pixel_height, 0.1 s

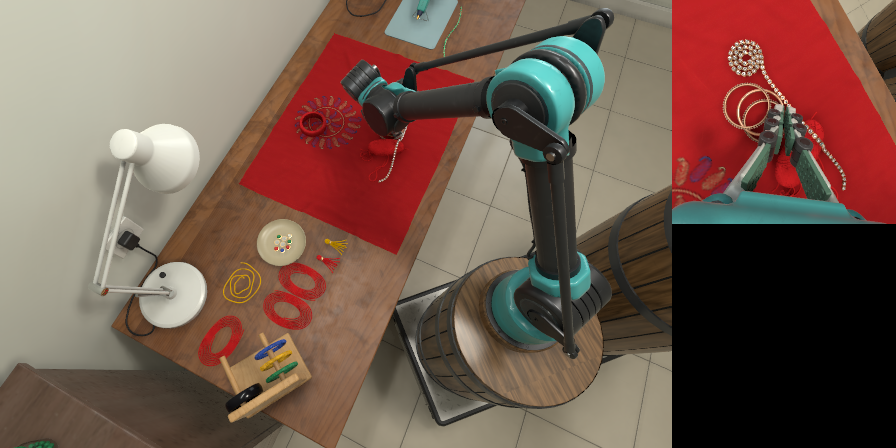R 146 940 657, 43 90 8, 31 -6 -95, 3. Camera 967, -3 93 37, 100 3 0

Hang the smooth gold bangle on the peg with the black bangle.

R396130027498499500497
